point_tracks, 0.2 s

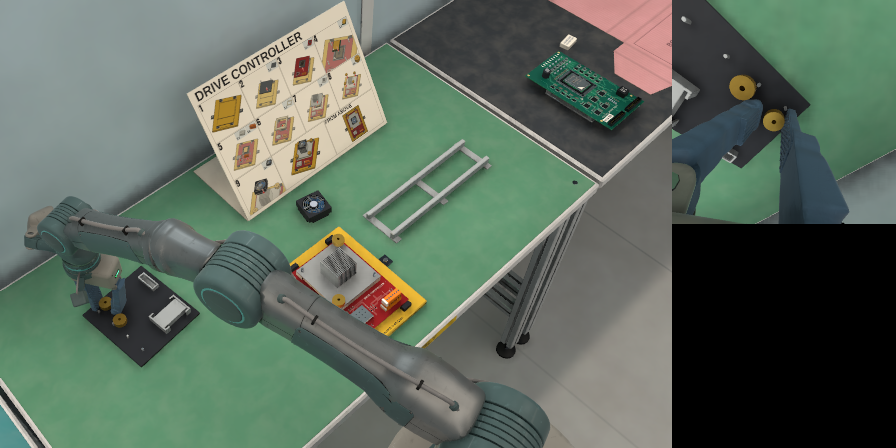R -455 149 1450, -5 59 81, -97 -21 9, 28. Base. Camera 1273, 1 -60 -80
0: (85.1, 266.8, 1.353)
1: (110.5, 303.3, 1.448)
2: (86.8, 297.9, 1.452)
base: (0.000, 0.000, 0.000)

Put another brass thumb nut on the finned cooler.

0: (85.7, 267.0, 1.353)
1: (108.1, 302.9, 1.448)
2: (89.3, 298.7, 1.451)
